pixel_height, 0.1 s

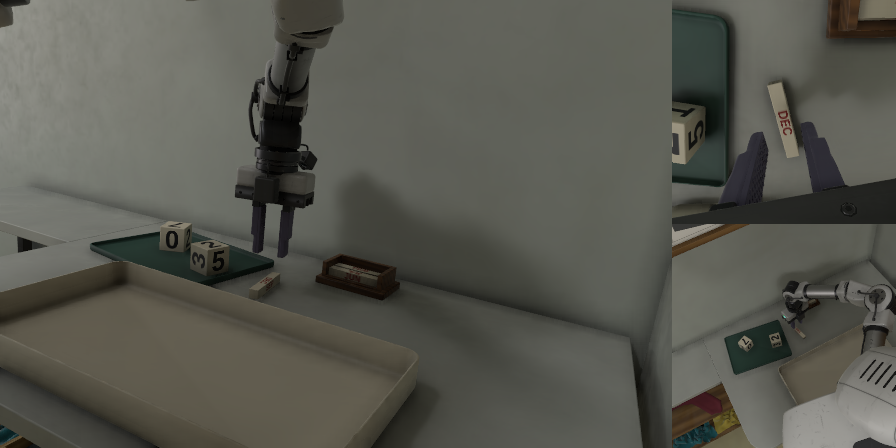R -79 231 782, -1 100 -1, 96 1 -27, 31. Base. Camera 299, 2 23 97, 100 -10 0

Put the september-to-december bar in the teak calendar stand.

R269246069500500500500 B500500500
